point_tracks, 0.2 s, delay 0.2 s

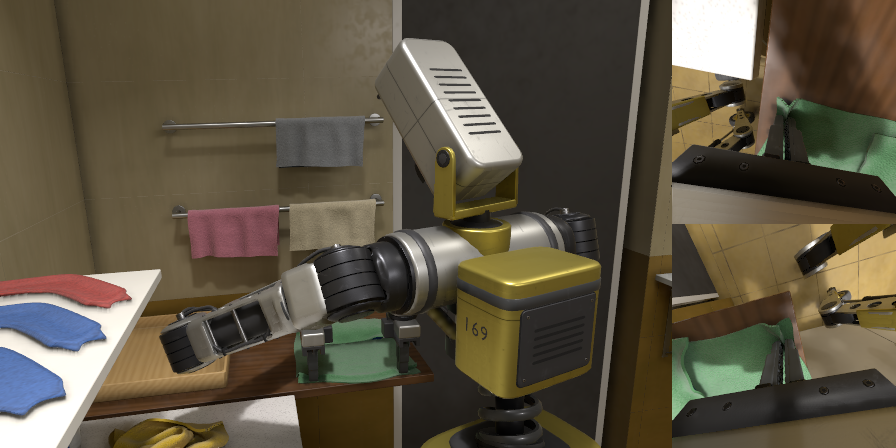R 149 318 1072, 3 98 22, 14 21 -97, 5. L -50 329 1050, 3 97 23, -13 -22 97, 4. Base. Camera 571, -3 -97 -23
0: (401.6, 314.8, 1.046)
1: (399.9, 361.9, 1.084)
2: (402.9, 367.5, 1.060)
10: (309.8, 322.1, 1.022)
11: (311.6, 369.8, 1.061)
12: (312.6, 375.6, 1.038)
base: (0.000, 0.000, 0.000)

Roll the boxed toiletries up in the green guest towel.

0: (401.2, 315.0, 1.049)
1: (399.6, 361.7, 1.088)
2: (402.8, 367.7, 1.063)
10: (309.4, 322.6, 1.025)
11: (311.1, 369.9, 1.065)
12: (312.2, 376.1, 1.039)
